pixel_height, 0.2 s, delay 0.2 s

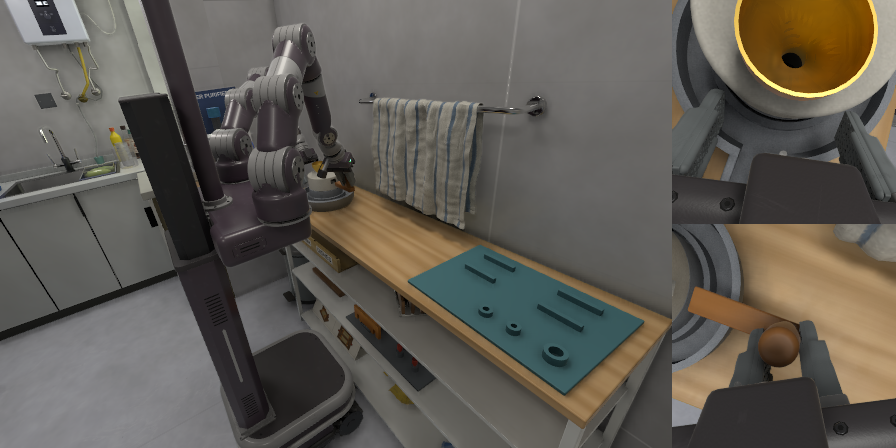R 2 389 1104, 26 87 41, 88 -4 -47, 26. L -139 434 1324, 36 82 -45, -78 0 -62, 91. Base. Camera 529, -5 45 89, 99 11 0

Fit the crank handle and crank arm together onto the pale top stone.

R346179141501499501491 L314176095
